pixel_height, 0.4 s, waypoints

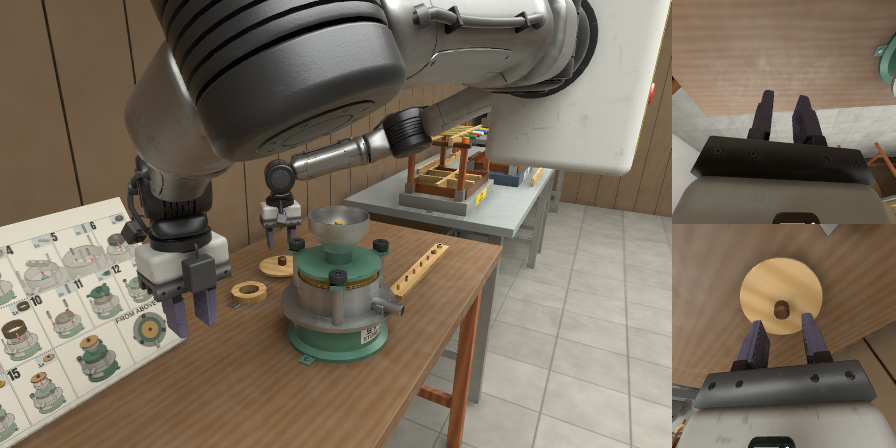R -139 427 1053, -2 100 -1, -94 -2 -33, 42. L -180 300 485, 1 100 0, 72 -1 70, 26. Base. Camera 505, 0 34 94, 100 -1 0

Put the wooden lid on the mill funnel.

R280241078 L189328189500500501500 B500500500
